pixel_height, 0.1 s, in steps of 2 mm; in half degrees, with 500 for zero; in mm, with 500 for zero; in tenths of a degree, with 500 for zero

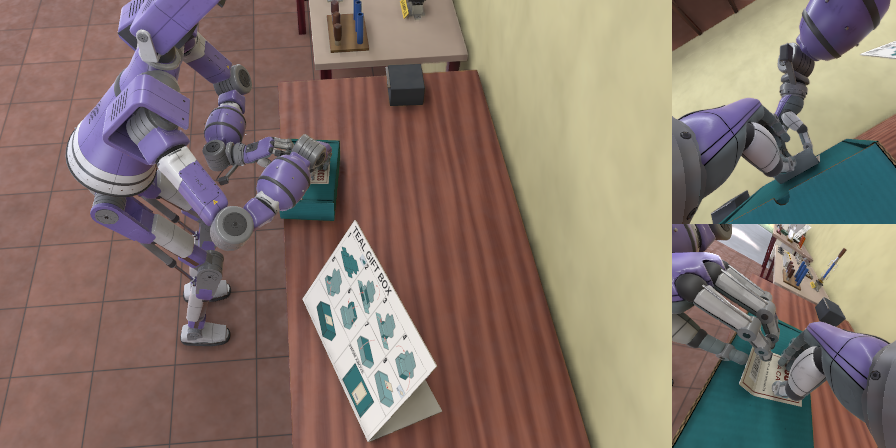R -91 1525 1390, -5 100 3, 27 -1 96, 26, tips 15 26 124, 21 67 126, 4 67 125, -13 67 122. L -151 1495 1390, 88 47 -9, -47 88 4, 26, tips 15 -26 124, 21 -67 125, 4 -67 125, -13 -68 122. Base. Camera 2399, -1 79 62, 100 2 0

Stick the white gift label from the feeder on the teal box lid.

R313172434499500501501t499501500i500499500m500503502r500500500 L291163452500500500501t500501500i500501500m500500500r500500500 B500500500
